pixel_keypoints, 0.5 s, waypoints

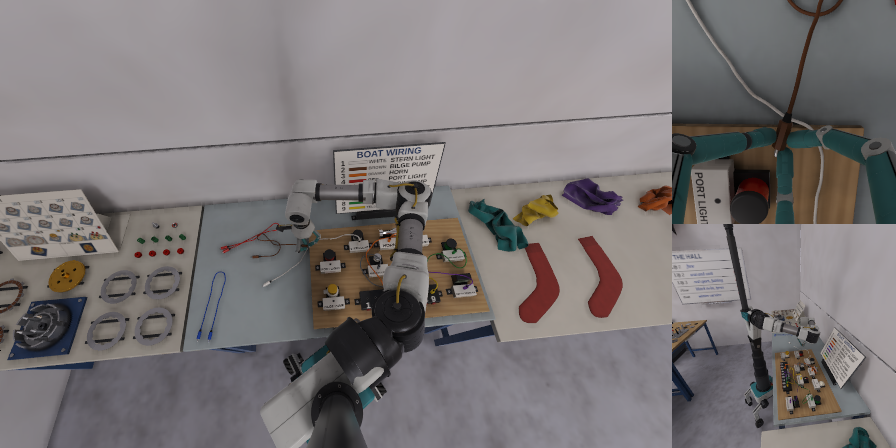R -120 87 1123, 0 46 89, 41 -81 42, 9, tips 0 -14 199, 7 5 198, -8 6 199. Base. Camera 1100, 0 -46 -89

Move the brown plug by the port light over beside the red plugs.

R439510436444531446448529438t500511496i495492497m508489495 B500500500
